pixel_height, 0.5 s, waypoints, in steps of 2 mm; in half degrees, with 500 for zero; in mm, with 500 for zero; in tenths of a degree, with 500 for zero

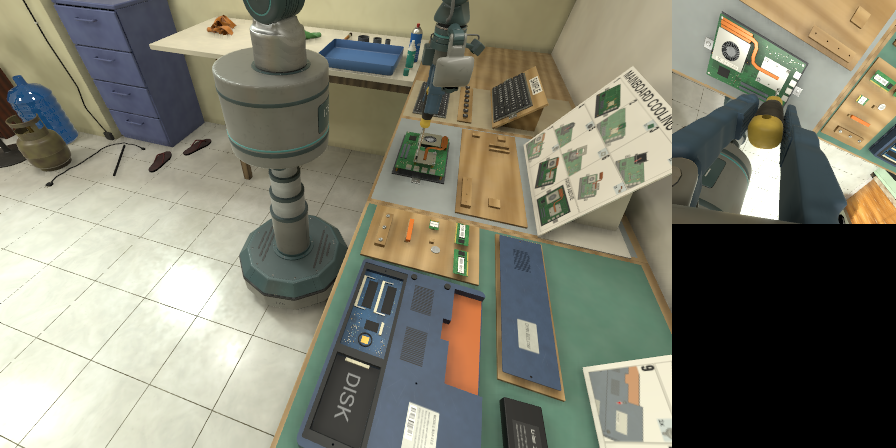R 239 343 734, 0 100 0, -12 0 -99, 32. Base. Camera 1360, 1 72 70, 100 -2 0

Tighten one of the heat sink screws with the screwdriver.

R429107508500522500490 B500500500
